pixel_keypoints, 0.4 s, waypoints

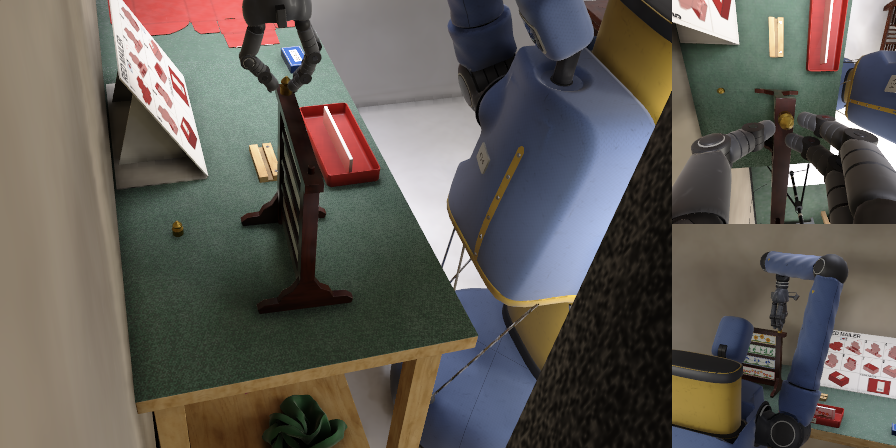R -89 -252 1273, 4 73 69, 98 -18 13, 20, tips 0 -23 176, 15 27 178, -15 12 176. Base. Camera 1010, 6 -74 -67

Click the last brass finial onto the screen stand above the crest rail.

R437161481427264482461256484t500491501i500504500m500517502
